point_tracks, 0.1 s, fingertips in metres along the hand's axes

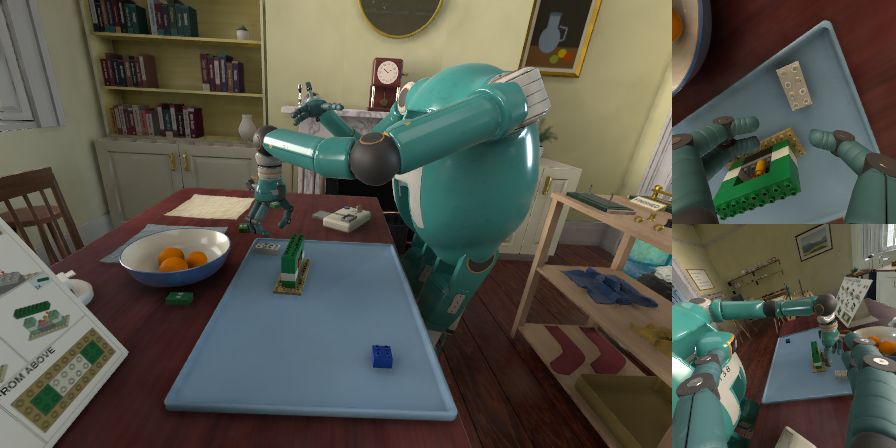R -58 -349 1015, 13 47 -87, -97 25 0, 126, tips 0 -75 146, 12 74 147, -12 74 147. L -167 21 850, -3 93 37, 57 -28 77, 48, tips 0 33 129, 12 -32 131, -12 -32 131. Base. Camera 427, 5 -93 -37
0: (313.8, 106.4, 1.120)
1: (338.9, 106.5, 1.015)
2: (294.0, 118.2, 1.015)
3 thumb: (0.000, -0.075, 0.146)
4 index: (0.012, 0.074, 0.147)
5 middle: (-0.012, 0.074, 0.147)
10: (270.0, 186.8, 0.806)
11: (280.9, 227.2, 0.876)
12: (262.2, 235.0, 0.824)
13 thumb: (0.000, 0.033, 0.129)
14 index: (0.012, -0.032, 0.131)
15 middle: (-0.012, -0.032, 0.131)
base: (0.000, 0.000, 0.000)

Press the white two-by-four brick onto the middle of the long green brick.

0: (313.8, 106.3, 1.120)
1: (338.9, 106.4, 1.015)
2: (294.0, 118.1, 1.015)
10: (267.9, 188.2, 0.820)
11: (277.0, 227.3, 0.893)
12: (261.4, 236.0, 0.835)
